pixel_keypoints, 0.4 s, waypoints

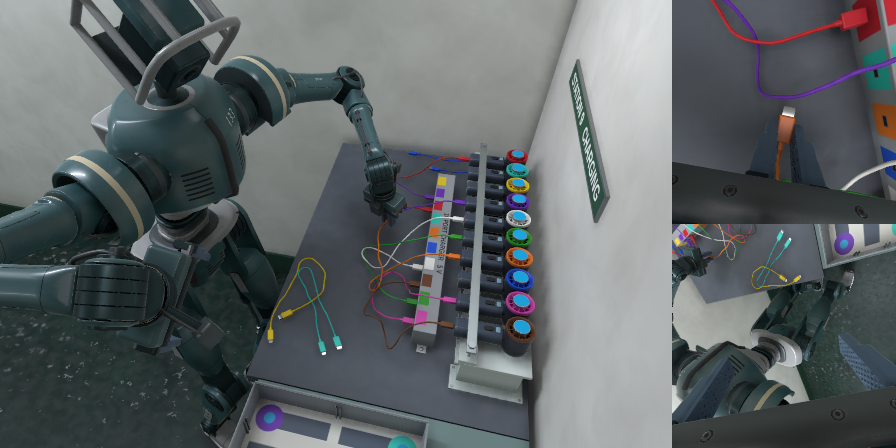R -205 101 680, 4 17 98, -29 94 -15, 110. L 148 -12 1390, 20 56 80, 73 46 -50, 14. Base. Camera 1012, -1 -72 -69

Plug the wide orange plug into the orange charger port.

R315604500 L555456507566505496565498494 B500500500
